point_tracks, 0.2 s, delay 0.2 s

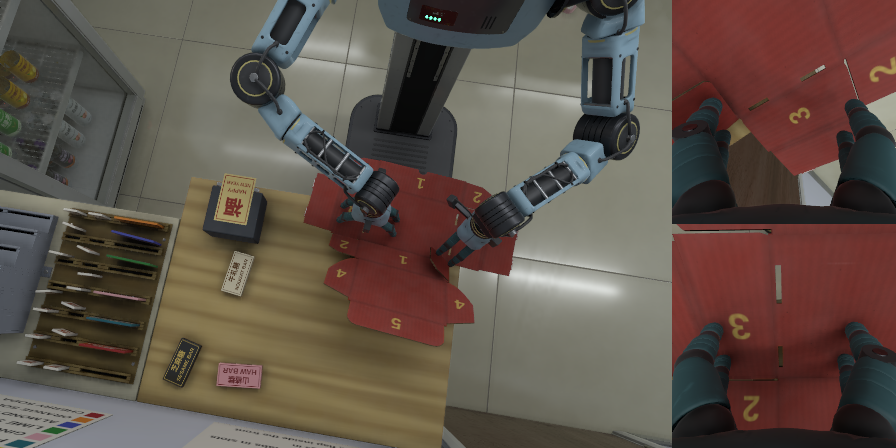R 78 -12 1082, 0 22 98, 97 25 -5, 112, tips 19 -66 131, 19 66 131, -19 67 131, -19 -66 131. L 302 32 1040, 0 22 98, 72 -68 15, 112, tips 19 66 131, 19 -67 131, -19 -66 131, -19 66 131. Base. Camera 1919, 0 -22 -98
0: (371.5, 205.7, 0.965)
1: (341.0, 211.3, 1.085)
2: (393.8, 225.1, 1.078)
3: (0.019, -0.066, 0.131)
4: (0.019, 0.066, 0.131)
5: (-0.019, 0.067, 0.131)
6: (-0.019, -0.066, 0.131)
10: (481.0, 225.6, 0.923)
11: (483.7, 217.5, 1.050)
12: (445.3, 256.1, 1.030)
13: (0.019, 0.066, 0.131)
14: (0.019, -0.067, 0.131)
15: (-0.019, -0.066, 0.131)
16: (-0.019, 0.066, 0.131)
base: (0.000, 0.000, 0.000)

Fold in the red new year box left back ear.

0: (372.1, 206.6, 0.971)
1: (342.9, 212.2, 1.090)
2: (391.1, 225.0, 1.087)
3: (0.018, -0.065, 0.132)
4: (0.019, 0.064, 0.132)
5: (-0.019, 0.064, 0.132)
10: (481.1, 226.1, 0.923)
11: (483.8, 217.9, 1.050)
12: (445.5, 256.5, 1.030)
14: (0.019, -0.066, 0.131)
